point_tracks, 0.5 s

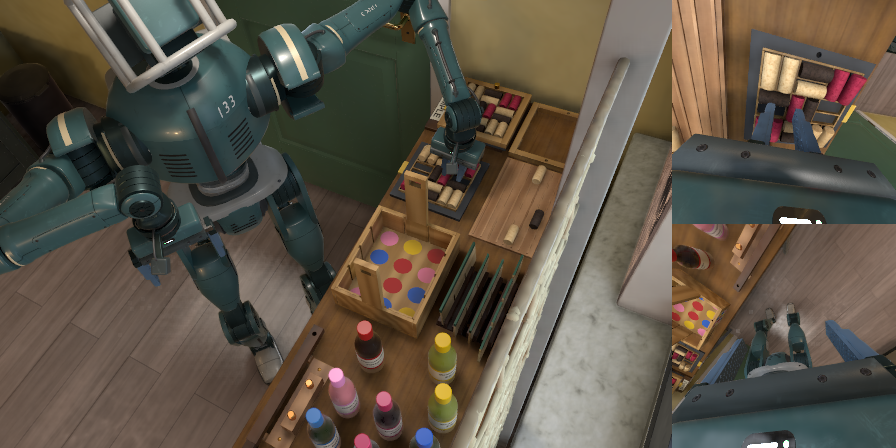R -257 68 1050, 13 55 82, -90 42 -13, 110. L 277 -122 1443, 6 50 86, -87 -40 29, 26. Base. Camera 1221, -13 -55 -82
0: (160.7, 224.4, 0.951)
1: (221.2, 246.7, 1.059)
2: (151.0, 278.6, 1.042)
10: (457.5, 140.7, 1.339)
11: (442.9, 168.2, 1.450)
12: (460.9, 175.4, 1.436)
base: (0.000, 0.000, 0.000)

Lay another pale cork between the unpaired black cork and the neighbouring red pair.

0: (160.5, 224.2, 0.951)
1: (221.0, 246.5, 1.059)
2: (150.9, 278.4, 1.042)
10: (424.7, 122.4, 1.381)
11: (417.6, 152.8, 1.488)
12: (431.9, 157.8, 1.475)
